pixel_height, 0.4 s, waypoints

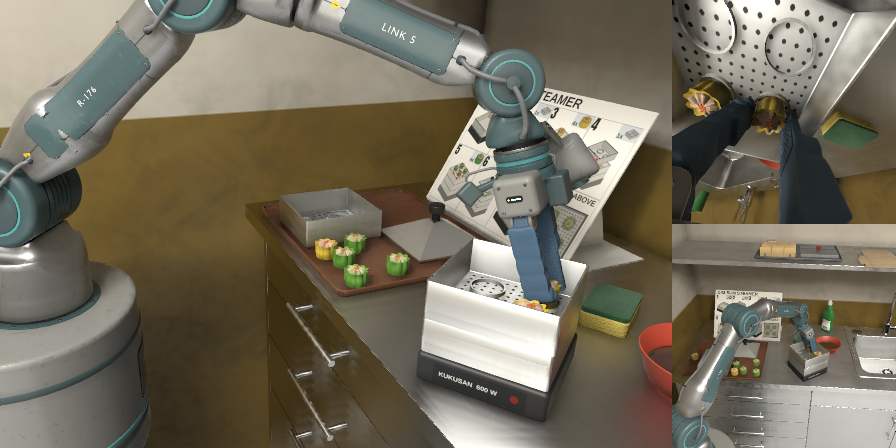R 269 336 659, 28 94 -18, 52 0 85, 35. Camera 446, 1 37 93, 100 -2 0

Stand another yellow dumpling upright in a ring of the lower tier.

R550282108503500504509
